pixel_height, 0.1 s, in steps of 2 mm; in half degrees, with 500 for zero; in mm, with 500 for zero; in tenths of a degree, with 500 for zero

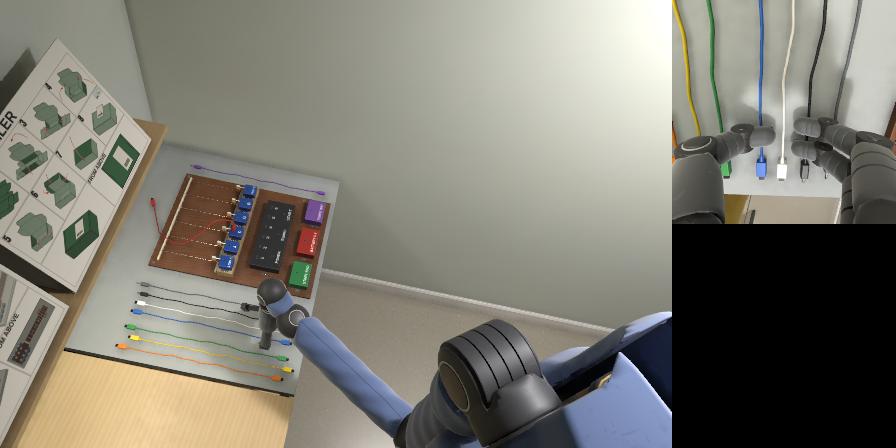R -12 1554 618, 1 100 0, 19 0 98, 19, tips 0 -21 158, 15 20 160, -15 20 160. Base. Camera 1557, 10 83 55, 99 -12 0

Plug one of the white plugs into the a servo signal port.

R274330001500500500501t500500500i500500500m500501500 B500500500
